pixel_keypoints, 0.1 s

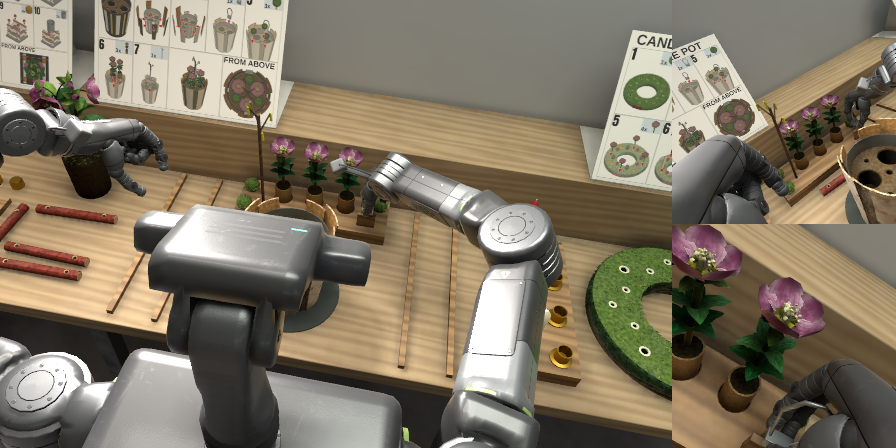R 69 -36 1206, -20 64 74, 18 -72 67, 8, tips 15 36 125, 24 58 126, 6 58 125, -10 40 60, -20 39 54. L -298 -77 896, 33 66 67, -45 74 -50, 26, tips 15 -18 124, 15 -75 125, 7 -44 74, -10 -40 66, -22 -39 59. Base. Camera 1796, 6 -68 -73

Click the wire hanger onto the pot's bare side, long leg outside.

R546403487531469490532459486t502515495i499492497m500493497r500500498l500500498 L270340500305444499325411502t500500500i501501500m500500500r500500500l500500500 B500500500
